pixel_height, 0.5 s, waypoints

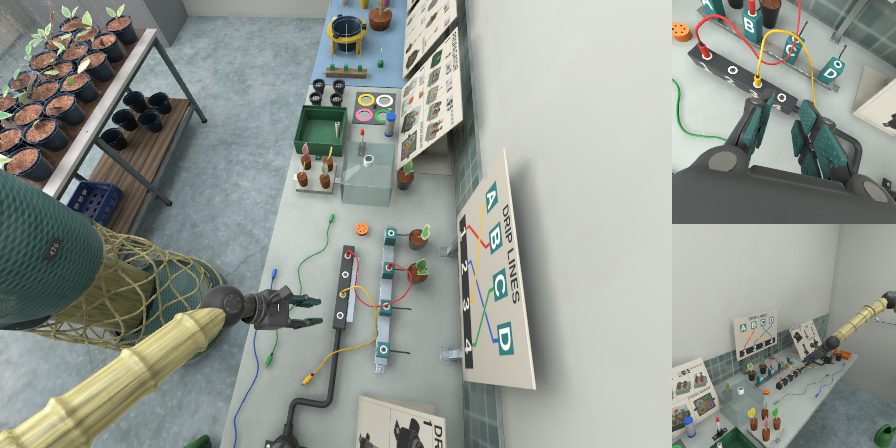R -113 775 125, 66 75 6, 11 -1 -99, 34. Base. Camera 913, -6 90 43, 100 6 0

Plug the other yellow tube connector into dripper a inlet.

R310350117485459553506 B500500500
